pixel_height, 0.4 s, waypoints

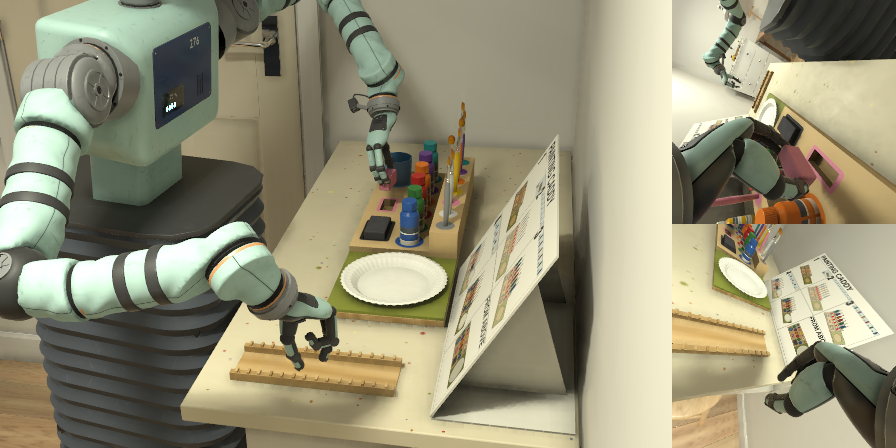R -55 659 961, 0 100 0, 87 0 50, 12, tips 13 22 104, 13 56 106, 5 36 62. L 75 684 1619, 25 96 -9, 31 0 95, 44, tips 13 -10 104, 17 -67 105, 3 -67 105. Base. Camera 780, -2 44 90, 100 3 0

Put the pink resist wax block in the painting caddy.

R310357121500500500501t500500500i500500500m500500500 L385187065500489499485t501474495i500516497m500509498 B500500500
